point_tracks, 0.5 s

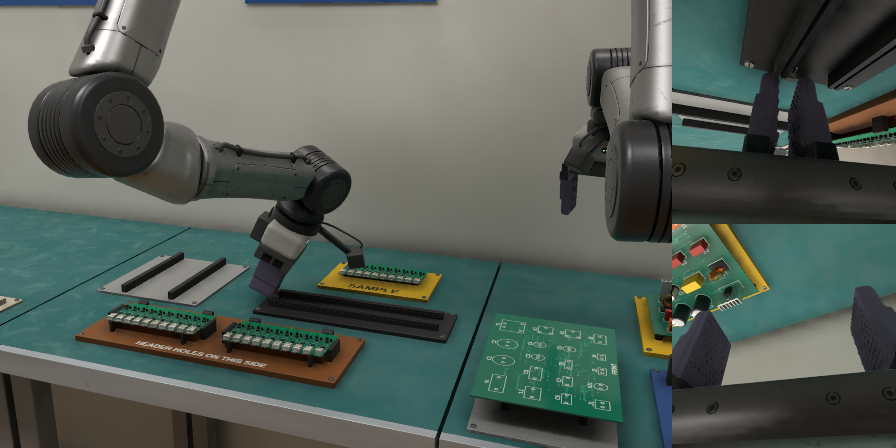R 364 -22 899, 7 92 38, -83 -16 53, 94. L -101 84 976, -43 83 35, -20 28 -94, 12. Base. Camera 1186, 0 -96 -28
0: (615.9, 118.6, 0.853)
1: (654.5, 213.2, 0.869)
2: (564.8, 200.8, 0.930)
10: (299.0, 211.6, 0.934)
11: (261.5, 285.5, 0.961)
12: (268.2, 277.4, 0.991)
base: (0.000, 0.000, 0.000)

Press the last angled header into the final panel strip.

0: (616.2, 118.3, 0.853)
1: (654.5, 213.0, 0.869)
2: (564.8, 200.6, 0.929)
10: (298.5, 211.4, 0.934)
11: (262.3, 284.7, 0.963)
12: (267.5, 278.2, 0.987)
